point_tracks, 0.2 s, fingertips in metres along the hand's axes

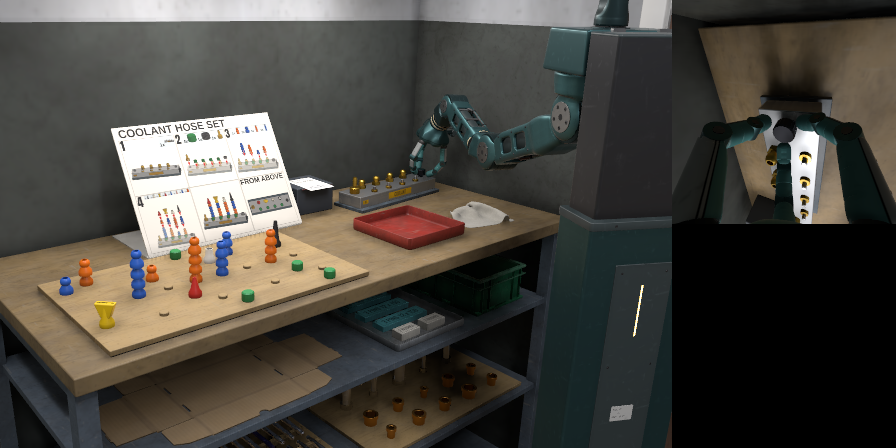R 257 -165 2097, -26 85 45, 16 50 -85, 34, tips 0 -26 153, 22 13 152, -22 13 152. Base. Camera 548, 2 -95 -31
0: (433.3, 132.0, 2.043)
1: (417.8, 164.4, 2.120)
2: (422.6, 172.3, 2.074)
3 thumb: (0.000, -0.026, 0.153)
4 index: (0.022, 0.013, 0.152)
5 middle: (-0.022, 0.013, 0.152)
base: (0.000, 0.000, 0.000)

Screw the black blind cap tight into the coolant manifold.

0: (433.5, 131.9, 2.044)
1: (418.5, 165.0, 2.118)
2: (422.6, 171.7, 2.077)
3 thumb: (0.000, -0.020, 0.153)
4 index: (0.018, 0.011, 0.153)
5 middle: (-0.019, 0.011, 0.153)
